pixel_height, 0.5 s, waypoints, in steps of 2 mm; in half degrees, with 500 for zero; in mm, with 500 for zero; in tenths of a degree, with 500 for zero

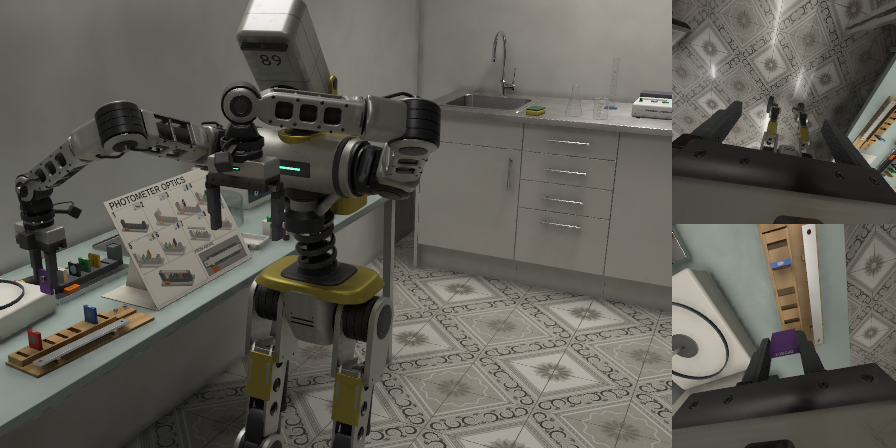R -646 667 1619, -1 100 0, 85 1 -53, 35. L -151 424 1240, 0 100 0, -89 0 46, 110. Base. Camera 1639, 0 32 95, 100 0 0

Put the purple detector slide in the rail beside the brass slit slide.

R059230517500498500490 L245226608 B500500500
